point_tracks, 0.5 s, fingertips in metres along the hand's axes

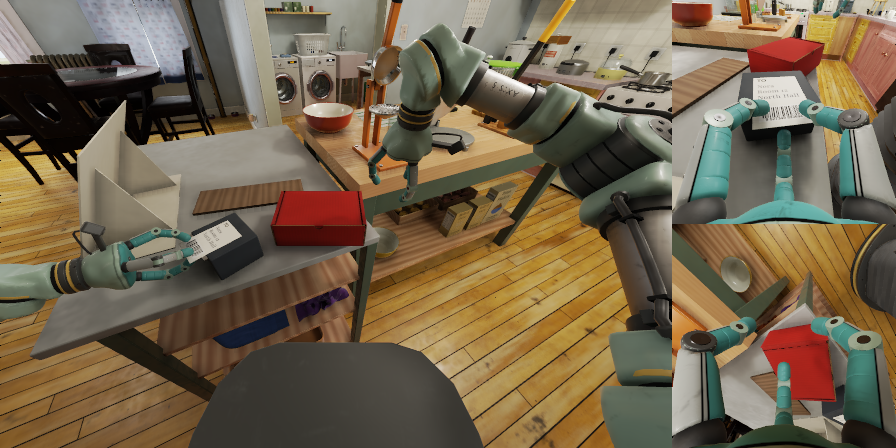R 140 -96 524, 1 58 81, -74 55 -39, 71, tips 0 -44 147, 37 21 147, -37 22 147. L -324 57 482, 82 -20 53, 55 5 -83, 39, tips 0 28 147, 24 -14 147, -24 -14 147. Base. Head 0 42. Camera 1285, 0 -74 -67
0: (408.1, 135.8, 0.426)
1: (406.8, 173.0, 0.541)
2: (382.3, 191.7, 0.506)
3 thumb: (0.000, -0.044, 0.147)
4 index: (0.037, 0.021, 0.147)
5 middle: (-0.037, 0.022, 0.147)
10: (108.7, 266.8, 0.419)
11: (184.3, 251.8, 0.458)
12: (184.6, 247.7, 0.507)
13 thumb: (0.000, 0.028, 0.147)
14 index: (0.024, -0.014, 0.147)
15 middle: (-0.024, -0.014, 0.147)
base: (0.000, 0.000, 0.000)
head: (0.000, 0.734)

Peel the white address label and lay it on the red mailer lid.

0: (408.3, 135.7, 0.426)
1: (406.9, 172.9, 0.541)
2: (382.5, 191.6, 0.506)
3 thumb: (0.000, -0.043, 0.147)
4 index: (0.038, 0.021, 0.147)
5 middle: (-0.038, 0.022, 0.147)
10: (108.9, 266.6, 0.419)
11: (184.5, 250.9, 0.466)
12: (184.7, 248.2, 0.499)
13 thumb: (0.000, 0.018, 0.147)
14 index: (0.015, -0.008, 0.147)
15 middle: (-0.015, -0.009, 0.147)
